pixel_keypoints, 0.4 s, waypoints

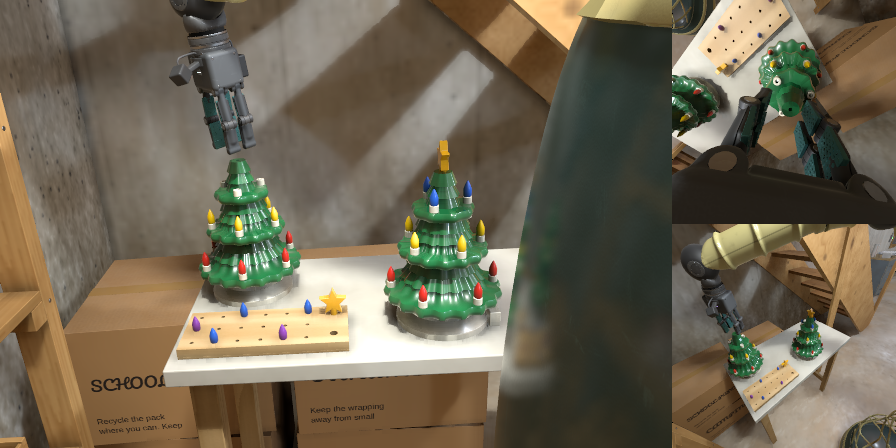R -176 -147 978, 16 89 43, -59 -27 76, 42. Base. Camera 504, -6 -93 -36

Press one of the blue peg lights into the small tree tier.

R357302409389415430376408414 B500500500
